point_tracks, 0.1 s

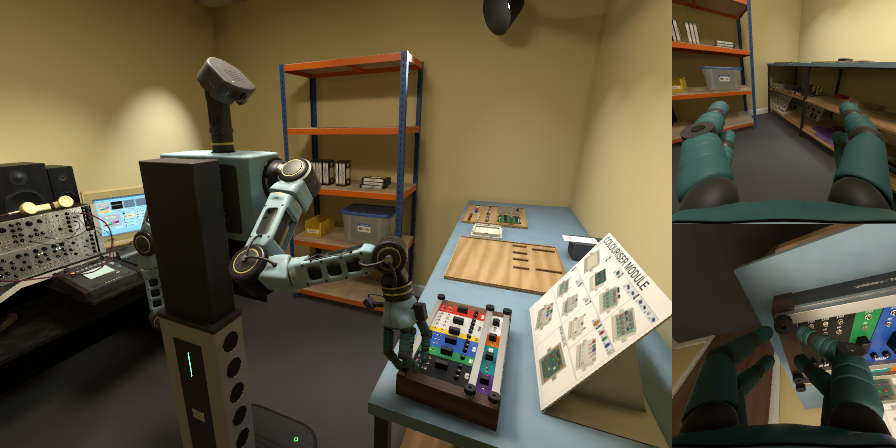R 152 273 687, 21 97 11, 66 -22 72, 23, tips 19 -19 131, 19 20 131, -19 19 131, -19 -19 131. L -476 298 1382, 85 -25 46, 51 20 -84, 112, tips 19 66 131, 19 -66 131, -19 -66 131, -19 66 131. Base. Camera 1401, -2 -96 -28
0: (399.1, 302.1, 0.674)
1: (404.8, 363.8, 0.672)
2: (415.3, 353.0, 0.702)
3: (0.019, -0.019, 0.131)
4: (0.019, 0.020, 0.131)
5: (-0.019, 0.019, 0.131)
6: (-0.019, -0.019, 0.131)
10: (186.8, 307.2, 1.327)
11: (221.6, 302.8, 1.326)
12: (214.4, 290.5, 1.437)
13: (0.019, 0.066, 0.131)
14: (0.019, -0.066, 0.131)
15: (-0.019, -0.066, 0.131)
16: (-0.019, 0.066, 0.131)
base: (0.000, 0.000, 0.000)

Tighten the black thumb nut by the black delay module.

0: (397.9, 304.3, 0.666)
1: (412.2, 362.6, 0.675)
2: (410.0, 348.9, 0.715)
3: (0.018, -0.019, 0.131)
5: (-0.019, 0.020, 0.131)
6: (-0.019, -0.018, 0.131)
10: (186.8, 307.2, 1.327)
11: (221.6, 302.7, 1.327)
12: (214.4, 290.5, 1.437)
